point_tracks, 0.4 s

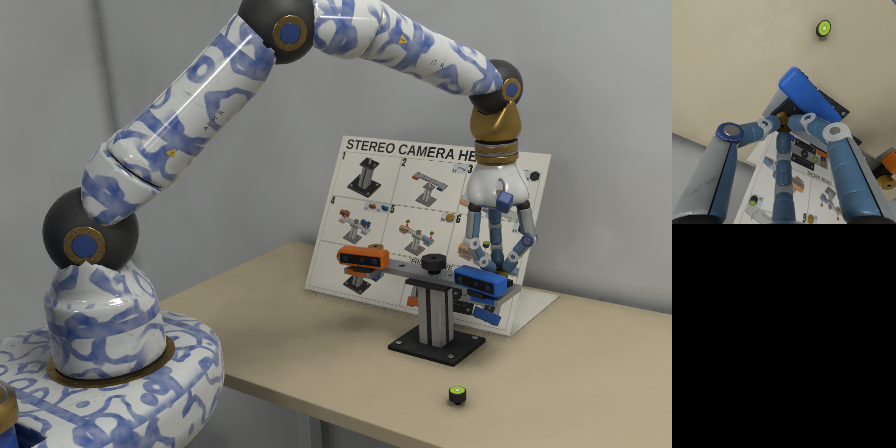R 234 54 1234, 8 95 30, -83 -11 55, 12, tips 0 -14 146, 13 7 146, -12 7 146. Base. Camera 603, -7 -95 -30
0: (496.1, 179.9, 1.198)
1: (508.2, 261.9, 1.225)
2: (487.4, 259.0, 1.243)
3: (0.000, -0.014, 0.146)
4: (0.013, 0.007, 0.146)
5: (-0.012, 0.007, 0.146)
base: (0.000, 0.000, 0.000)

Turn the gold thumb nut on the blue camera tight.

0: (497.0, 186.1, 1.201)
1: (500.5, 270.2, 1.221)
2: (495.2, 262.7, 1.252)
3: (0.000, -0.014, 0.147)
4: (0.012, 0.007, 0.147)
5: (-0.012, 0.007, 0.147)
